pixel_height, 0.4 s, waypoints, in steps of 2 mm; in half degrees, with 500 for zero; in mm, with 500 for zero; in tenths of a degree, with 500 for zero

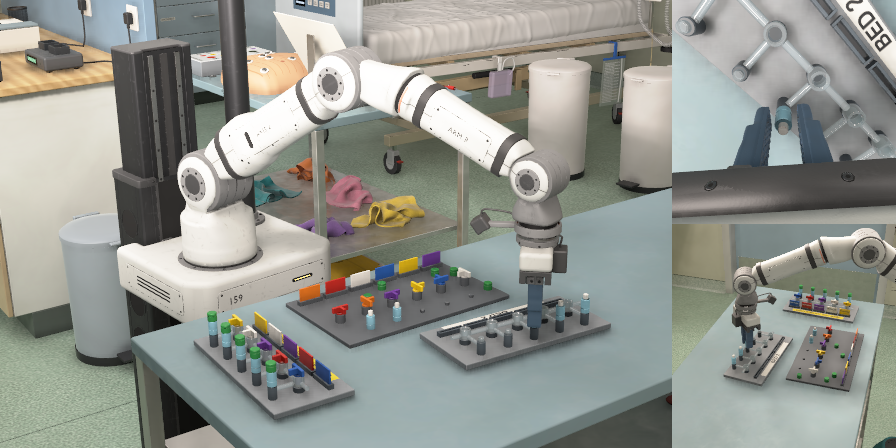R 286 691 1494, 0 100 -1, 21 1 98, 22. Base. Camera 1604, -1 34 94, 100 3 0

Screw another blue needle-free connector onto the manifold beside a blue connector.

R527286479500486500500 B500500500
